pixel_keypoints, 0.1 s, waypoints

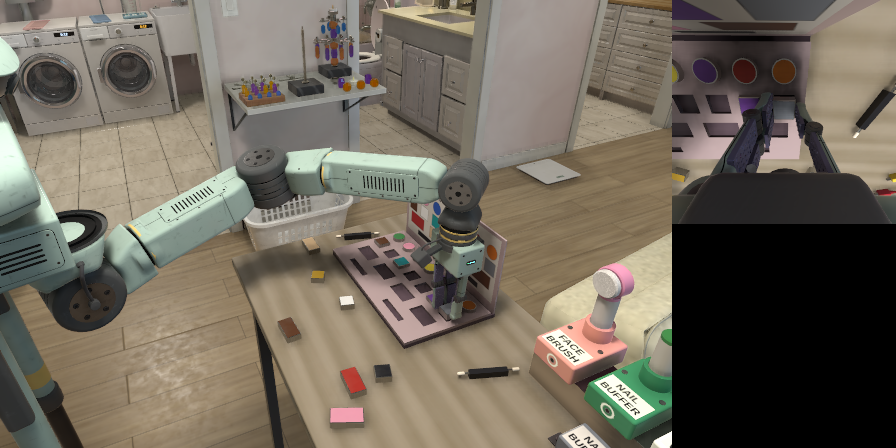R 211 148 914, 3 86 52, 39 47 -79, 27. Base. Camera 1492, -3 -85 -52

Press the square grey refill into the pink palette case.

R618543504607614499617630510 B500500500
